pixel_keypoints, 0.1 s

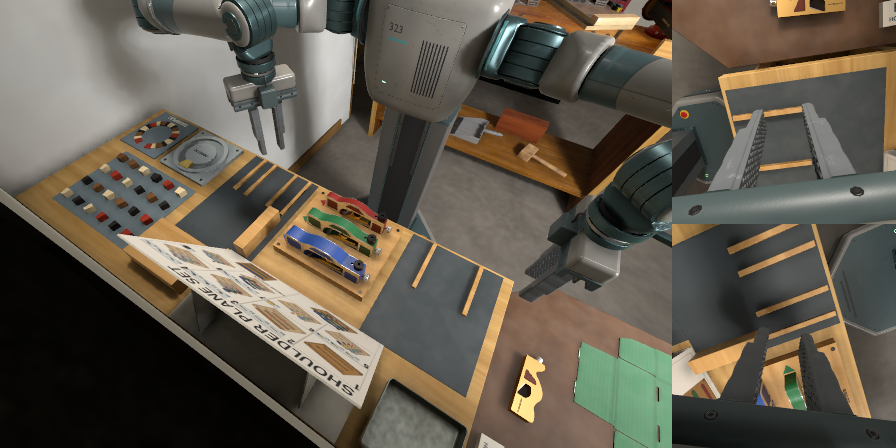R -150 -183 700, -3 59 81, 88 -37 30, 33. L 346 104 530, -4 58 81, -53 68 -51, 40. Base. Camera 649, 3 -58 -81

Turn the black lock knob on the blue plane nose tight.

R427311504424387503446377504 L741534500690607500697567500 B500500500
